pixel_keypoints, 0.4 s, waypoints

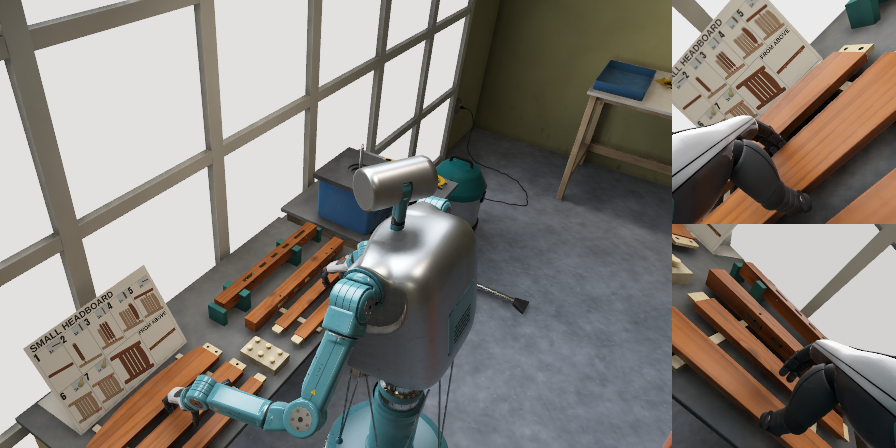R -2 225 2041, -5 81 59, -84 -35 40, 57, tips 15 11 124, 21 83 126, 4 83 125. L -434 547 1653, -6 81 59, 84 36 -40, 69, tips 15 -4 125, 21 -89 126, 4 -88 125. Base. Camera 1474, 6 -81 -59

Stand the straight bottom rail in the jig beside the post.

R500554500507598501490588499t500500500i500500500m500500501 L345742499357790501340772496t502458492i499529496m500516497 B500500500
